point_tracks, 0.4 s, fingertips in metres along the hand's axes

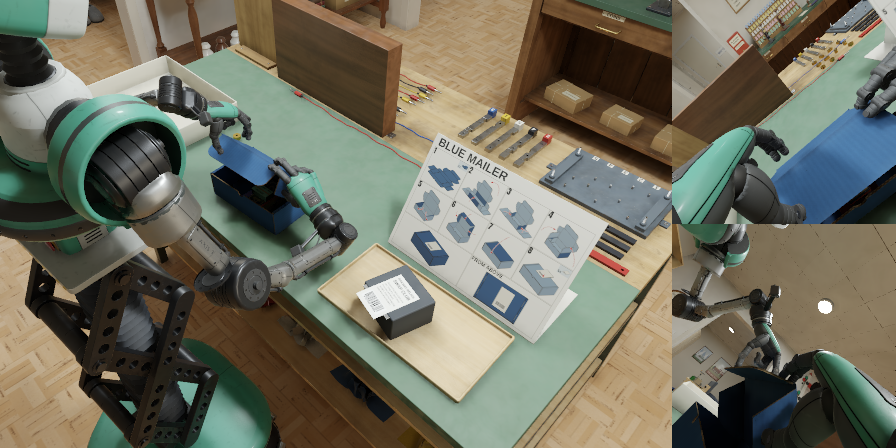R -135 -108 1345, -56 -35 75, -27 -78 -56, 64, tips 15 7 124, 24 86 126, 7 86 125, -10 41 66, -21 39 60. L -258 -206 1386, 9 65 75, -74 55 -39, 64, tips 15 -8 124, 24 -86 125, 6 -86 126, -10 -40 66, -21 -39 59. Base. Camera 1847, 0 -71 -71
0: (304.8, 194.2, 1.254)
1: (284.8, 192.8, 1.368)
2: (273.6, 164.1, 1.321)
3 thumb: (0.015, 0.007, 0.124)
4 index: (0.024, 0.086, 0.126)
5 middle: (0.007, 0.086, 0.125)
6 ring: (-0.010, 0.041, 0.066)
7 little: (-0.021, 0.039, 0.060)
10: (220.5, 101.8, 1.296)
11: (218.5, 149.2, 1.370)
12: (245.6, 132.8, 1.402)
13 thumb: (0.015, -0.008, 0.124)
14 index: (0.024, -0.086, 0.125)
15 middle: (0.006, -0.086, 0.126)
16 ring: (-0.010, -0.040, 0.066)
17 little: (-0.021, -0.039, 0.059)
base: (0.000, 0.000, 0.000)

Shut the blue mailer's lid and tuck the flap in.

0: (304.7, 194.2, 1.255)
1: (284.6, 192.7, 1.369)
2: (273.5, 164.2, 1.321)
5 middle: (0.006, 0.085, 0.125)
6 ring: (-0.010, 0.041, 0.065)
10: (229.2, 120.9, 1.311)
11: (228.1, 166.2, 1.388)
12: (252.2, 147.3, 1.423)
15 middle: (0.006, -0.087, 0.125)
16 ring: (-0.010, -0.040, 0.065)
